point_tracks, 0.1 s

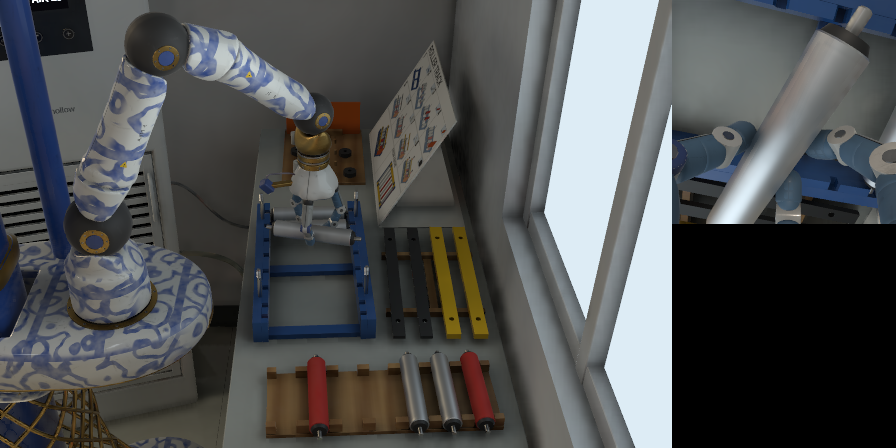R -41 12 1639, 0 83 56, 25 -55 80, 32, tips 0 -29 147, 18 13 145, -16 13 144. Base. Camera 1071, 0 -82 -57
0: (312.8, 176.0, 1.572)
1: (309.9, 236.6, 1.619)
2: (317.2, 221.8, 1.660)
3: (0.000, -0.029, 0.147)
4: (0.018, 0.013, 0.145)
5: (-0.016, 0.013, 0.144)
base: (0.000, 0.000, 0.000)

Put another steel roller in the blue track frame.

0: (310.5, 172.7, 1.624)
1: (310.6, 229.4, 1.677)
2: (312.1, 218.6, 1.708)
3: (0.000, -0.019, 0.143)
4: (0.014, 0.008, 0.143)
5: (-0.012, 0.007, 0.142)
